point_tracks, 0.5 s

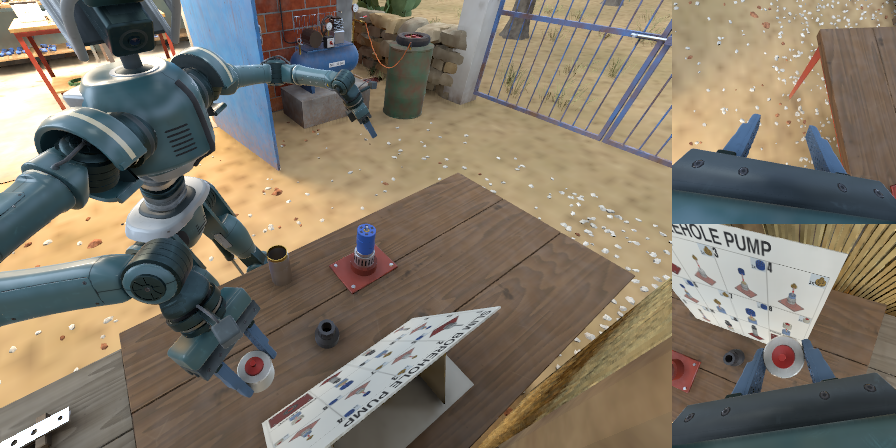R -119 217 455, 43 78 46, -42 62 -66, 49. L 129 -353 1143, 50 55 67, 23 66 -71, 64. Base. Camera 725, -1 -73 -69
0: (205.1, 317.1, 0.401)
1: (268.2, 347.7, 0.478)
2: (240.7, 391.1, 0.433)
10: (354.7, 102.9, 1.063)
11: (372.9, 134.0, 1.113)
12: (365.9, 124.1, 1.173)
base: (0.000, 0.000, 0.000)

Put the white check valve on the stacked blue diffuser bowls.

0: (244.2, 257.3, 0.492)
1: (290.3, 288.5, 0.575)
2: (277.9, 315.9, 0.533)
10: (354.7, 103.0, 1.063)
11: (372.9, 134.0, 1.113)
12: (365.9, 124.2, 1.173)
